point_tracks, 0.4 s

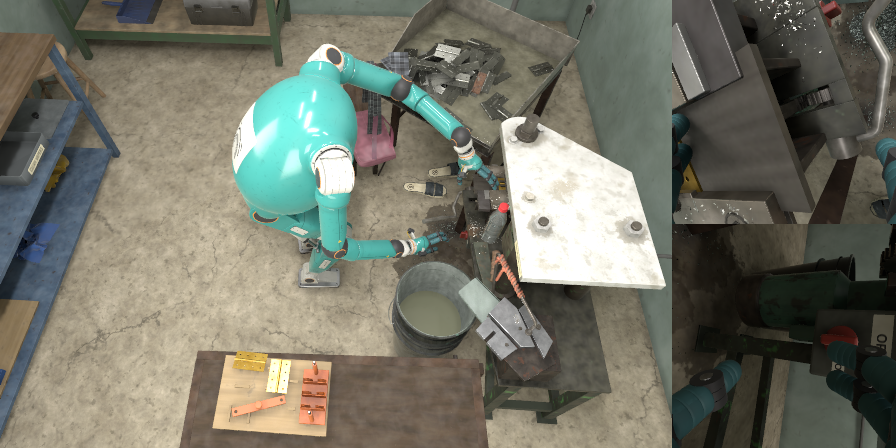R 424 80 2015, 85 -6 53, 39 -61 -69, 60, tips 0 -39 145, 12 38 147, -12 38 146. L 548 -157 1912, 43 66 62, -75 -12 65, 126, tips 0 75 145, 12 -74 147, -12 -74 147. Base. Camera 2167, -2 -52 -85
0: (416.4, 245.2, 1.951)
1: (433.6, 248.2, 2.042)
2: (444.1, 236.8, 1.987)
3: (0.000, -0.039, 0.145)
4: (0.012, 0.038, 0.147)
5: (-0.012, 0.038, 0.146)
10: (468.1, 159.6, 1.838)
11: (459.2, 181.2, 1.960)
12: (494.4, 183.7, 1.865)
13: (0.000, 0.075, 0.145)
14: (0.012, -0.074, 0.147)
15: (-0.012, -0.074, 0.147)
base: (0.000, 0.000, 0.000)

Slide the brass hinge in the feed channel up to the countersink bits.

0: (423.2, 235.5, 1.971)
1: (439.9, 239.0, 2.062)
2: (450.5, 227.4, 2.006)
3: (0.000, -0.039, 0.146)
5: (-0.012, 0.038, 0.147)
10: (467.8, 159.5, 1.838)
11: (458.7, 181.1, 1.960)
12: (494.1, 183.6, 1.865)
14: (0.012, -0.073, 0.147)
15: (-0.012, -0.072, 0.147)
